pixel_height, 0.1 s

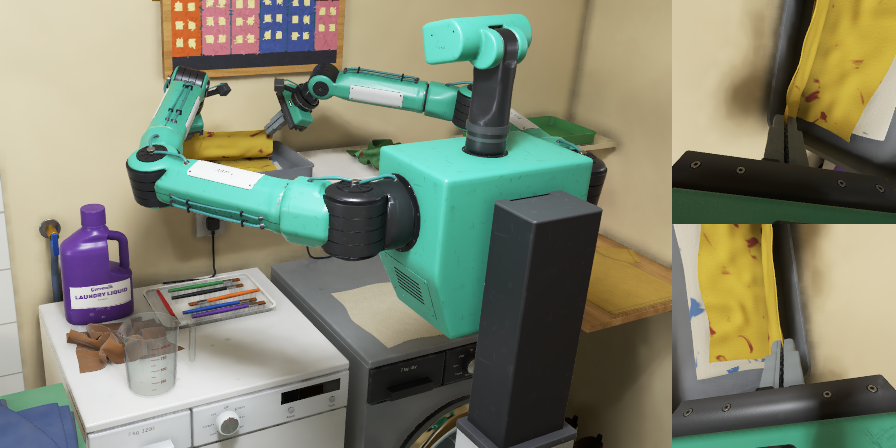R -142 561 2012, -64 70 33, -37 -65 66, 2. L -341 558 1918, -16 74 65, 35 66 -66, 2. Base. Camera 991, 2 38 93, 100 -5 0

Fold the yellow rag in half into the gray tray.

R270133418494500497498 L186138423494500497498 B500500500
